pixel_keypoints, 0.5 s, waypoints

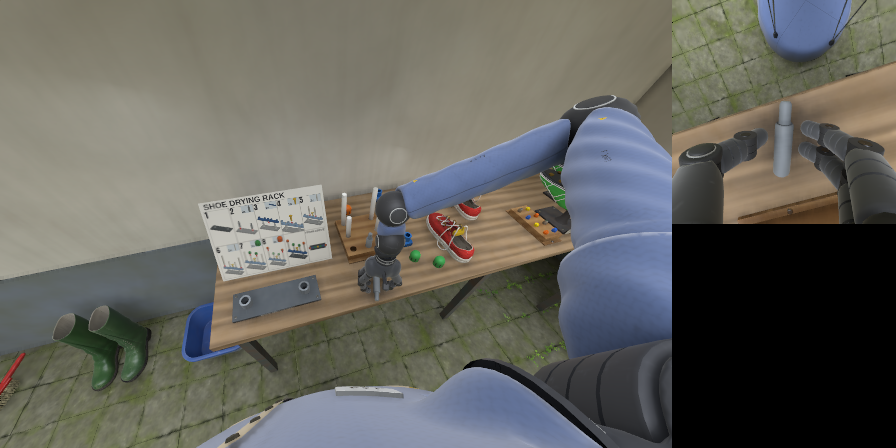R 147 222 801, 0 67 74, -99 -8 8, 41, tips 0 -33 177, 15 31 178, -15 31 178. Base. Head -10 47. Camera 770, 0 -67 -74

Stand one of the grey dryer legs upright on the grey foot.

R545567509548593508531591508t500500500i500500500m500500500
